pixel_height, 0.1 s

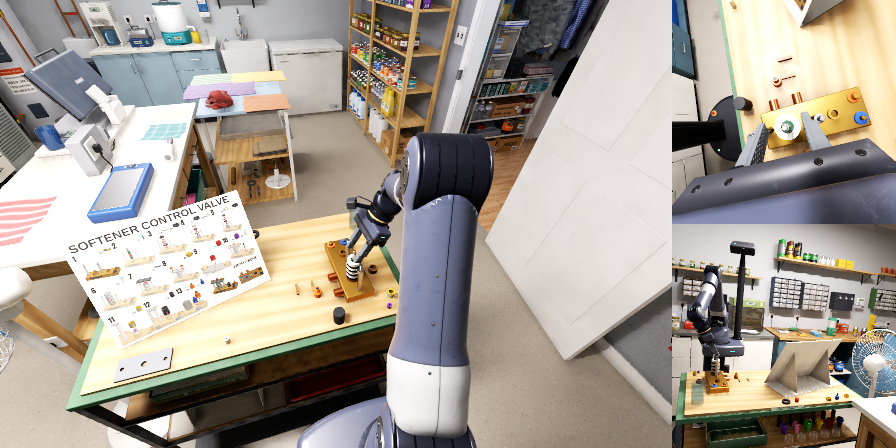R 54 598 532, -44 88 -15, -32 0 95, 49. Base. Camera 759, 0 68 73, 100 0 0

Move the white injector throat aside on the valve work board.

R353240207500500500500 B500500500
